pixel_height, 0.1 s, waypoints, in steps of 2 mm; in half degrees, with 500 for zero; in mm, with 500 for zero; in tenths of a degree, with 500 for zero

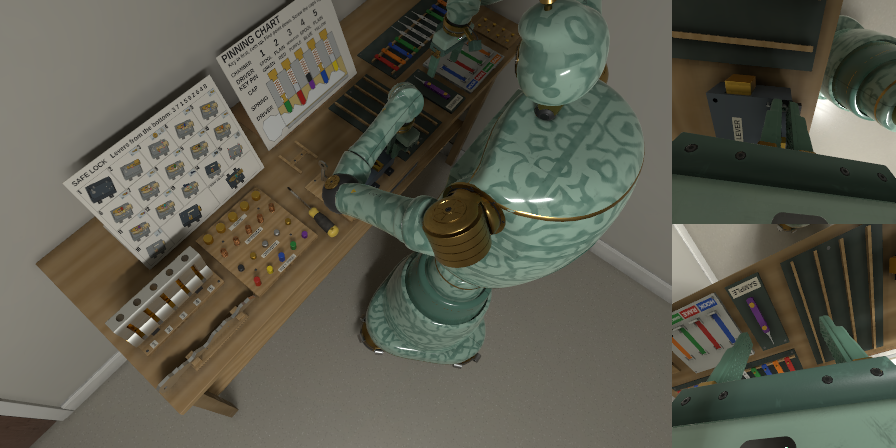R 338 903 960, 0 100 0, -75 0 -66, 83. L 203 1033 750, 0 100 -1, 67 0 -74, 8. Base. Camera 1950, 4 89 45, 100 -4 0

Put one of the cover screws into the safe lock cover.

R442064524 L391151459500499500507 B500500500
